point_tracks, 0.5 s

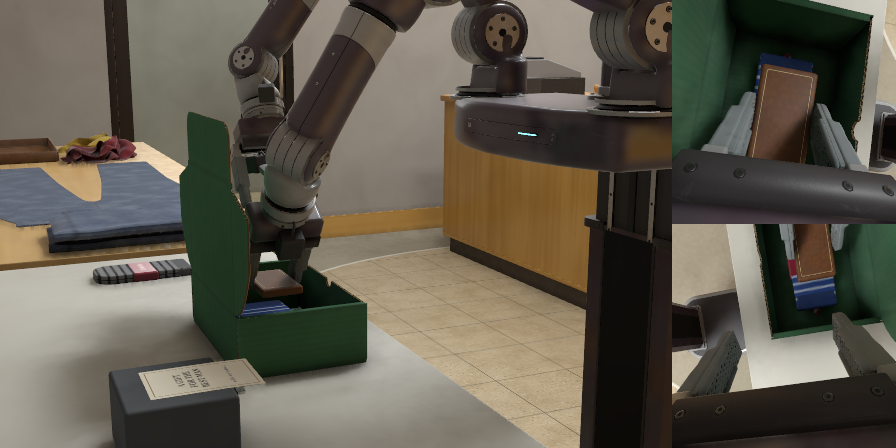R -87 -43 1329, 20 94 -28, -93 9 -36, 94. L -89 70 1206, -19 70 68, 93 -9 35, 57. Base. Camera 1204, -1 -98 -20
0: (263.9, 123.1, 1.362)
1: (313.1, 191.5, 1.349)
2: (241.7, 197.6, 1.308)
10: (284.1, 211.6, 1.125)
11: (297.2, 270.5, 1.220)
12: (243.8, 276.5, 1.193)
base: (0.000, 0.000, 0.000)

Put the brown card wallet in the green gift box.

10: (284.2, 244.3, 1.132)
11: (293.4, 301.0, 1.225)
12: (247.0, 306.6, 1.201)
